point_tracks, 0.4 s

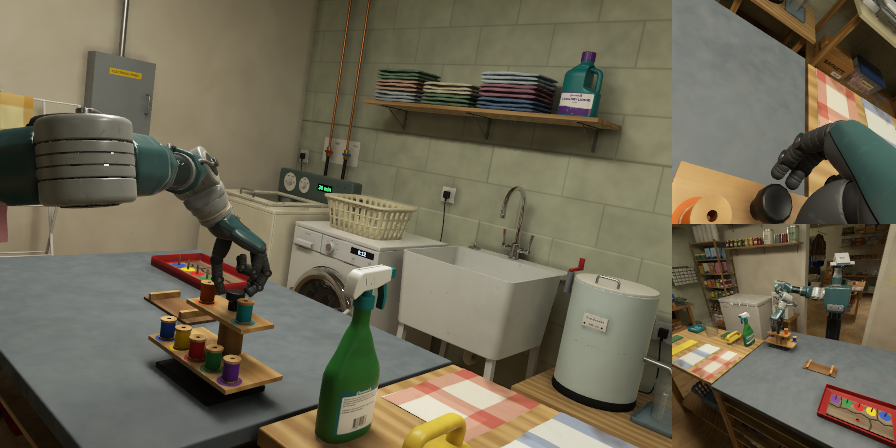R -178 113 1013, -14 98 13, 87 6 49, 37, tips 15 21 124, 24 73 125, 6 73 125, -10 40 61, -22 40 55. Base. Camera 454, 15 -98 -15
0: (242.9, 220.2, 0.997)
1: (219.1, 286.4, 0.999)
2: (249.8, 286.6, 1.027)
3: (0.015, 0.021, 0.124)
4: (0.024, 0.073, 0.125)
5: (0.006, 0.073, 0.125)
6: (-0.010, 0.040, 0.061)
7: (-0.022, 0.040, 0.055)
base: (0.000, 0.000, 0.000)

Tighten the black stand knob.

0: (243.1, 220.8, 0.997)
1: (226.6, 290.1, 0.986)
2: (242.8, 283.9, 1.040)
3: (0.015, 0.020, 0.124)
6: (-0.010, 0.040, 0.064)
7: (-0.021, 0.039, 0.059)
